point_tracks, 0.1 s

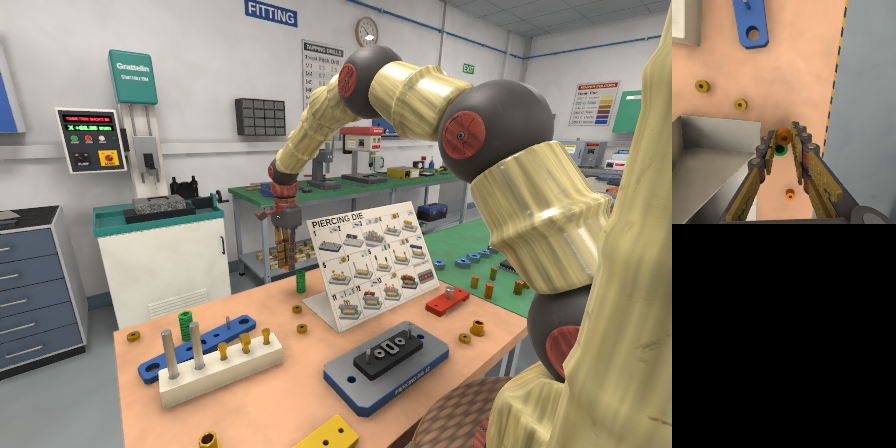R -146 117 923, 0 95 30, -70 -22 68, 23. Base. Camera 496, 1 -96 -29
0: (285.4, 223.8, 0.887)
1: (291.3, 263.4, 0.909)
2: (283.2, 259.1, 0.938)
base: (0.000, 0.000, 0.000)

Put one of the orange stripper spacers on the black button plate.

0: (272.5, 227.3, 0.845)
1: (277.0, 267.5, 0.874)
2: (272.8, 265.2, 0.888)
